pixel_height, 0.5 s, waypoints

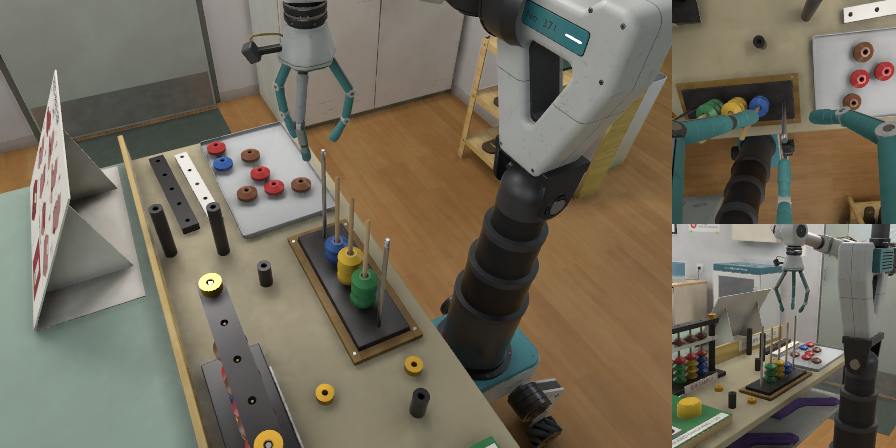R -40 497 684, 1 100 1, 18 -1 98, 62, tips 0 -38 200, 32 19 200, -32 19 199. Base. Camera 765, 0 71 70, 100 0 0

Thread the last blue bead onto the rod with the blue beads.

R252134180499495501501t500500500i500500500m500500500 B500500500
